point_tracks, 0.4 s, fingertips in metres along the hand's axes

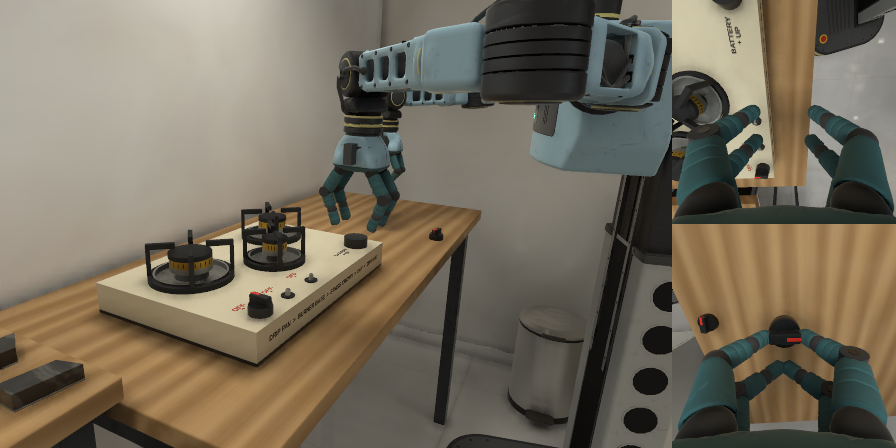R 126 -111 1240, -3 96 28, -86 -17 49, 26, tips 18 -20 130, 19 22 131, -19 5 126, -19 -6 126. L 37 -10 758, -3 96 28, 87 17 -46, 49, tips 19 32 131, 19 -32 131, -19 -32 131, -19 32 131. Base. Camera 361, 3 -96 -28
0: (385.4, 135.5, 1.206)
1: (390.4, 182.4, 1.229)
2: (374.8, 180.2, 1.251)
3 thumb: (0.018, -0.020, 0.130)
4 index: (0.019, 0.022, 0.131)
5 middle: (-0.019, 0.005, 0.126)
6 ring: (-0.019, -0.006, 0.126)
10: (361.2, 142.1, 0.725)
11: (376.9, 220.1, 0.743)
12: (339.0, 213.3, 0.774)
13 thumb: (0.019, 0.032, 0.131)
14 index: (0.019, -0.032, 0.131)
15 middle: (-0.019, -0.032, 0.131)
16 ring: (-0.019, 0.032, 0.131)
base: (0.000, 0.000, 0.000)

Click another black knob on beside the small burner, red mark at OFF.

0: (374.7, 128.2, 1.103)
1: (377.4, 179.3, 1.128)
2: (365.9, 177.7, 1.142)
3 thumb: (0.018, -0.001, 0.123)
4 index: (0.020, -0.008, 0.116)
5 middle: (-0.019, -0.007, 0.119)
6 ring: (-0.019, 0.006, 0.119)
10: (361.2, 142.2, 0.724)
11: (377.0, 220.3, 0.742)
12: (338.8, 213.4, 0.774)
13 thumb: (0.019, 0.033, 0.132)
14 index: (0.019, -0.033, 0.131)
15 middle: (-0.019, -0.033, 0.131)
